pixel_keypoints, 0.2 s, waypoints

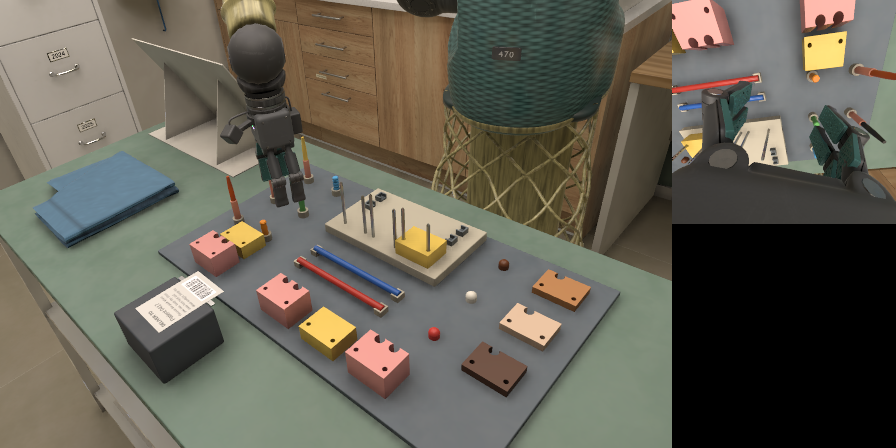R -95 -70 922, 11 81 58, -35 -51 78, 86. Base. Camera 618, -10 -81 -58

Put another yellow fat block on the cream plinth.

R410349520437458523412424514 B500500500
